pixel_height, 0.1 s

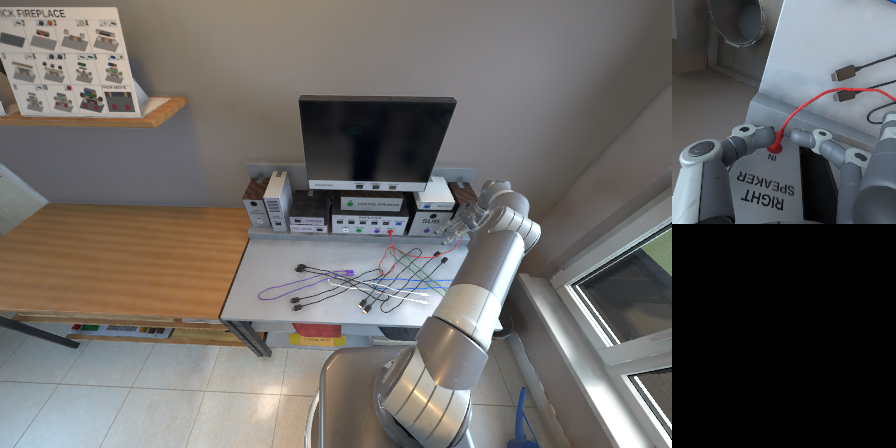R 602 808 689, 3 99 13, -96 7 -27, 17, tips 0 -22 157, 30 124 157, 0 19 160, -30 128 154. Base. Camera 920, 0 74 68, 100 0 0

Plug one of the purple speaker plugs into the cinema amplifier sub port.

R461233128500511501503t500499500i500500500m500502500r500498502 B500500500
